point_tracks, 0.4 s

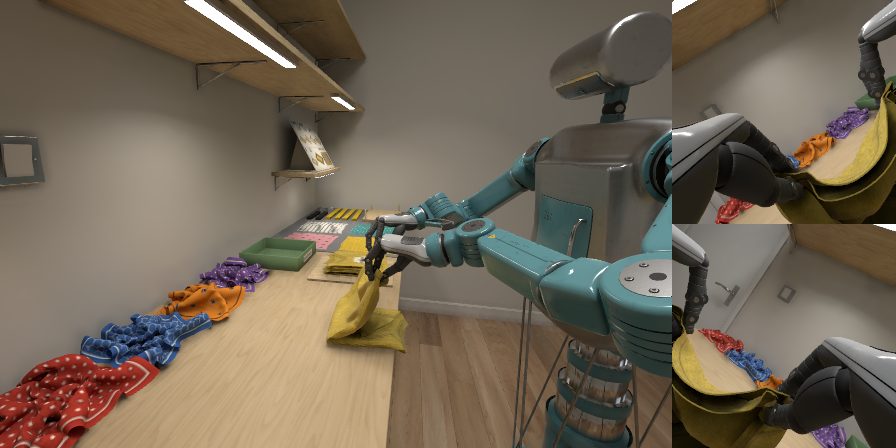R 103 72 871, -51 86 -5, -84 -51 -21, 1, tips 15 35 126, 20 50 125, 4 52 126. L 87 108 715, -45 73 52, 80 59 -13, 0, tips 15 -37 126, 21 -51 126, 4 -51 126. Base. Camera 1220, 1 -98 -22
0: (397.2, 211.2, 0.878)
1: (377.5, 252.4, 0.873)
2: (371.2, 248.6, 0.869)
3: (0.015, 0.035, 0.126)
4: (0.020, 0.050, 0.125)
5: (0.004, 0.052, 0.126)
10: (407.0, 233.4, 0.653)
11: (379.4, 276.0, 0.714)
12: (371.8, 270.3, 0.717)
13: (0.015, -0.037, 0.126)
14: (0.021, -0.051, 0.126)
15: (0.004, -0.051, 0.126)
base: (0.000, 0.000, 0.000)

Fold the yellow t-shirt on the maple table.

0: (369.8, 197.7, 0.878)
1: (355.9, 241.2, 0.872)
2: (349.1, 238.3, 0.869)
3: (0.017, 0.058, 0.118)
4: (0.019, 0.038, 0.120)
5: (0.004, 0.047, 0.123)
10: (370.0, 215.0, 0.654)
11: (352.9, 262.1, 0.714)
12: (344.7, 257.6, 0.717)
13: (0.017, -0.059, 0.118)
14: (0.020, -0.037, 0.121)
15: (0.004, -0.044, 0.123)
